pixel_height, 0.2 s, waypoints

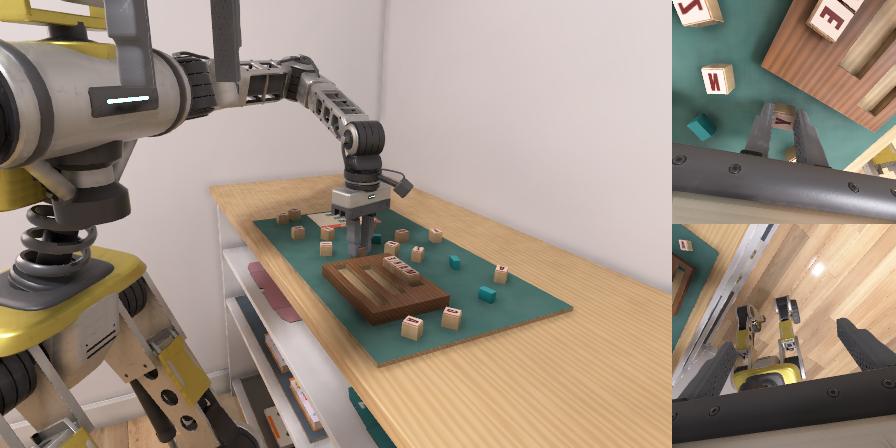R -110 4 360, 0 100 0, -26 0 -97, 110. L 52 331 805, 0 100 0, -73 0 -68, 23. Base. Camera 365, 1 33 94, 100 -2 0

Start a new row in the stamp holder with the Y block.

L359244039500500500477
